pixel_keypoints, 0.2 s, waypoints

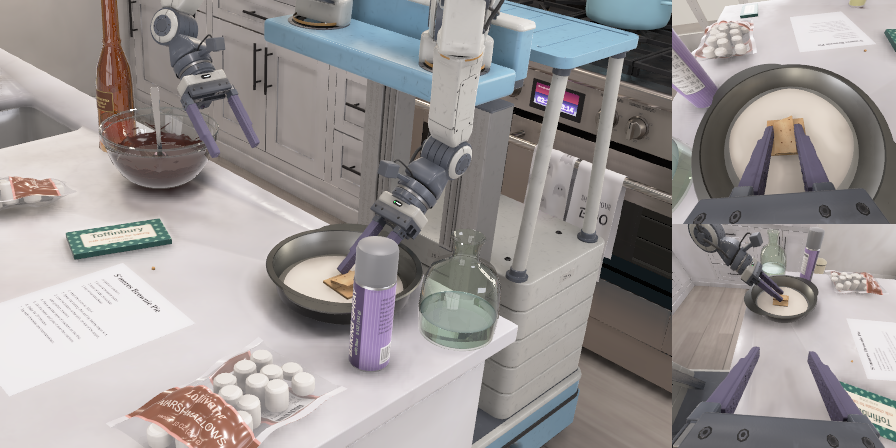R -176 -136 1521, 46 86 -21, -77 26 -59, 70. L 28 76 1393, -62 77 -15, -64 -39 66, 29. Camera 738, 5 -89 -46

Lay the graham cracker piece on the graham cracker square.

R368294500419372500375389500 L563485501503561504530585498
